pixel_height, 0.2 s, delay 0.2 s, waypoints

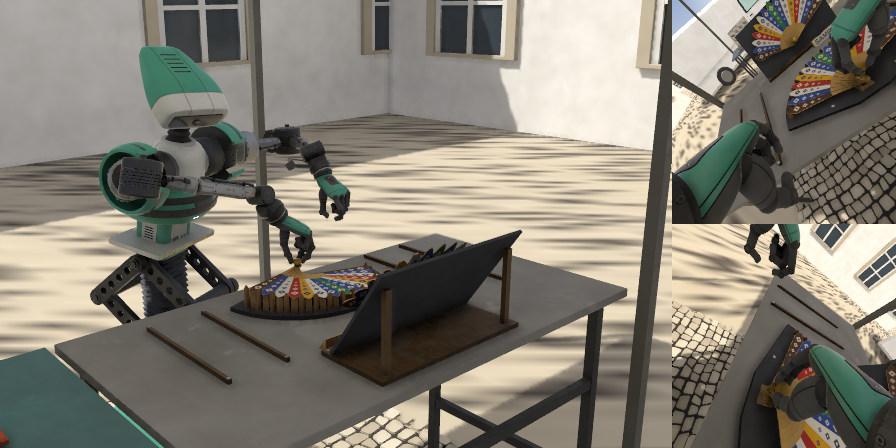R -119 678 1990, -1 100 0, 88 1 47, 13, tips 15 33 124, 23 58 124, 6 64 125, -10 43 56, -22 42 51. L -20 637 2222, 0 100 0, -65 0 76, 17, tips 17 -24 107, 17 -69 108, 7 -43 74, -10 -40 66, -21 -39 60. Base. Camera 757, 0 28 96, 100 1 0

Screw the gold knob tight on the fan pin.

R296257080499572500488t500512496i500498499m500491496r501499500l501499501 L331219121i500500500m500500500l500500500 B500500501
